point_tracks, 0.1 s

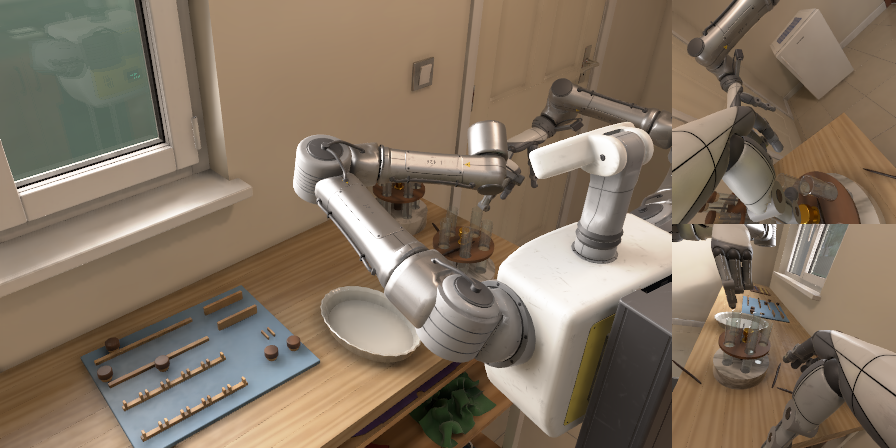R 466 -109 1602, -11 97 20, -97 -6 -23, 104, tips 9 -10 133, 25 112 135, 6 113 135, -11 113 131. L 366 -49 1418, -10 74 66, -69 43 -59, 34, tips 14 -16 125, 16 -86 128, 7 -47 80, -11 -43 71. Base. Camera 1799, -1 -84 -54
0: (521.9, 134.7, 1.577)
1: (535.3, 182.7, 1.616)
2: (492.3, 179.1, 1.587)
3: (0.009, -0.010, 0.133)
4: (0.025, 0.112, 0.135)
5: (0.006, 0.113, 0.135)
6: (-0.011, 0.113, 0.131)
10: (509.3, 159.7, 1.338)
11: (487.8, 206.8, 1.402)
12: (500.3, 197.1, 1.433)
13: (0.014, -0.016, 0.125)
14: (0.016, -0.086, 0.128)
15: (0.007, -0.047, 0.080)
16: (-0.011, -0.043, 0.071)
base: (0.000, 0.000, 0.000)

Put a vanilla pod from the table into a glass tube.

0: (522.0, 134.7, 1.577)
1: (535.4, 182.7, 1.616)
2: (492.4, 179.1, 1.587)
5: (0.007, 0.113, 0.135)
10: (514.6, 168.1, 1.322)
11: (494.1, 213.0, 1.393)
12: (506.8, 206.7, 1.413)
13: (0.016, -0.025, 0.122)
14: (0.017, -0.077, 0.124)
